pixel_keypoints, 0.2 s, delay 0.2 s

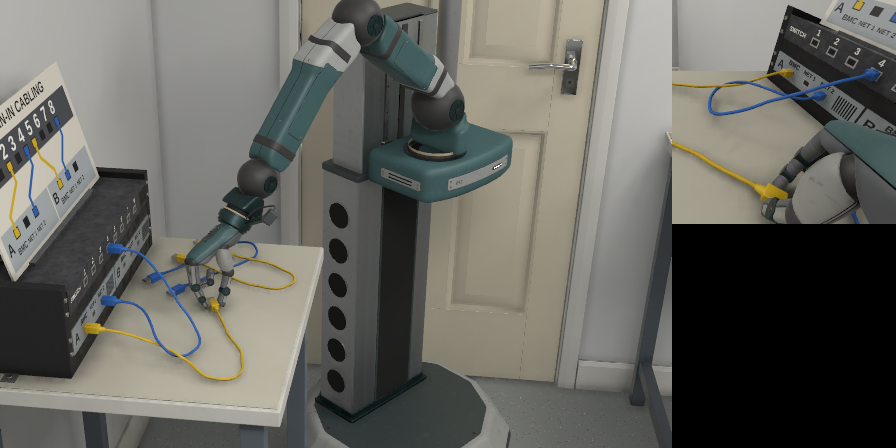R -223 139 1831, 11 99 13, -94 14 -32, 3, tips 15 34 124, 16 59 125, 7 44 68. Base. Camera 949, 1 -90 -44

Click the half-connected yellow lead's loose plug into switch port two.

R369518492382611500373615500t501508498i501493498m500500496 B500500500
